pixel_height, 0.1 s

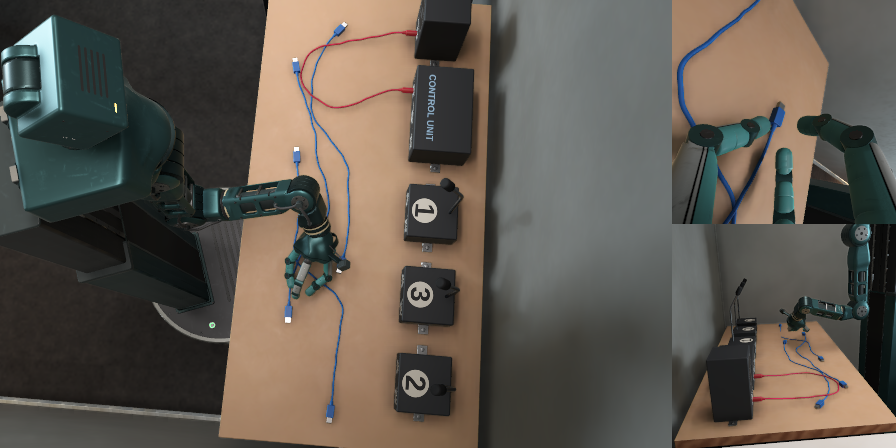R -87 1424 150, -34 53 -78, -90 -43 10, 33, tips 0 -25 152, 21 12 153, -21 12 152. Base. Camera 1487, 0 98 21, 100 0 0

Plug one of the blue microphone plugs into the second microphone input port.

R299287062500500500501t500499500i500500500m500500500 B500500499
